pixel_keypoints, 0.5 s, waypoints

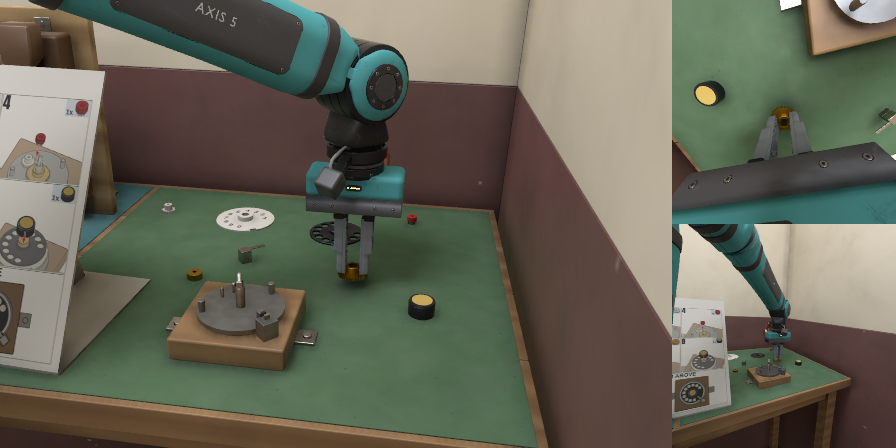R 21 47 766, -2 91 41, -99 -7 12, 17. Camera 1189, 2 -91 -41

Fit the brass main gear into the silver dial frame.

R462344375477505384448501384
